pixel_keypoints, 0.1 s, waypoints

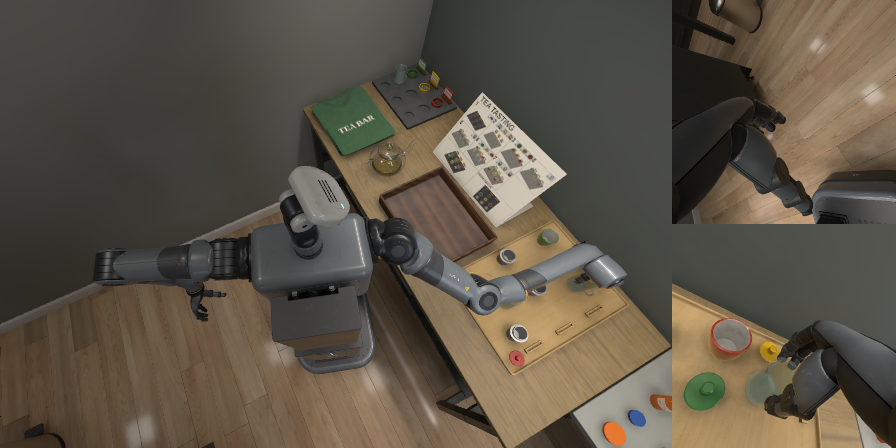R 849 186 1050, 3 43 90, 99 -16 5, 49, tips 16 12 123, 26 77 125, 6 77 125, -13 40 59. L -514 336 1317, 55 42 72, 72 -68 -16, 96, tips 17 13 122, 29 -106 123, 6 -107 125, -18 -107 121. Base. Camera 2000, -4 -41 -91

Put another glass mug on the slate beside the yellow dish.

R780562485744581487759576486t501516498i499491499m500491498r500500500 L353607500 B500500500
